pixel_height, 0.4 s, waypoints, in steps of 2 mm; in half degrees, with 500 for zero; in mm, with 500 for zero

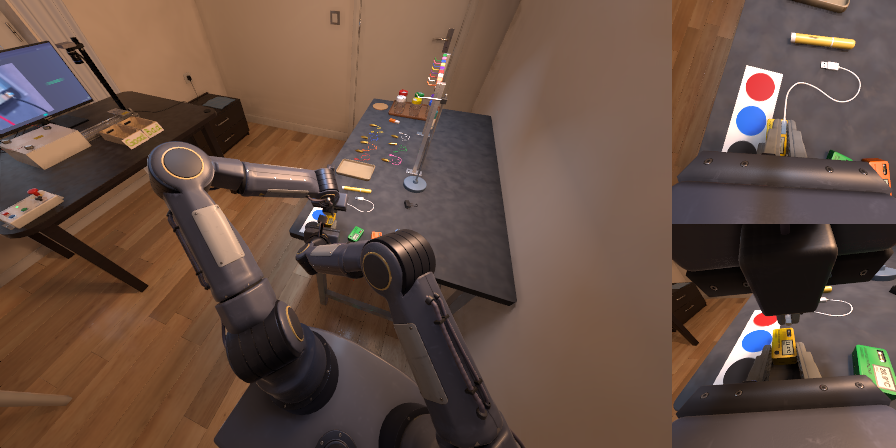R -27 630 522, 18 39 90, 98 0 -20, 34. L -9 594 559, 10 89 44, 98 -1 -20, 8. Camera 1449, 0 77 64, 100 0 0

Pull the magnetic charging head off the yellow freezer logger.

R328222409500500500490 L331207428500500500492
